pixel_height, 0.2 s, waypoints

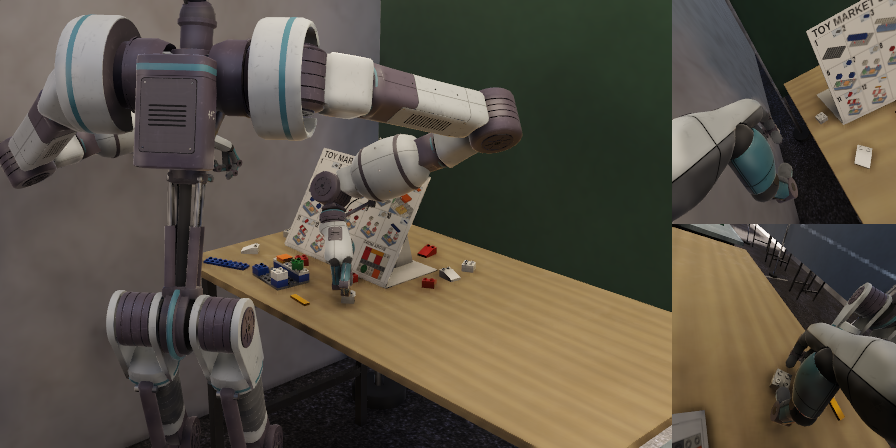R 27 800 1871, 13 99 1, -10 2 -99, 23, tips 24 28 133, 25 89 135, 9 54 93. L -337 654 2337, 6 99 -11, -75 -3 -66, 24, tips 24 -27 133, 25 -89 135, 9 -55 92. Base. Camera 826, 0 32 95, 100 0 0

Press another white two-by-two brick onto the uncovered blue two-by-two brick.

R346296009500500500493t500505500i500495500m500500499 L219180172500500500501t500500500i500500500m500500500 B500500500
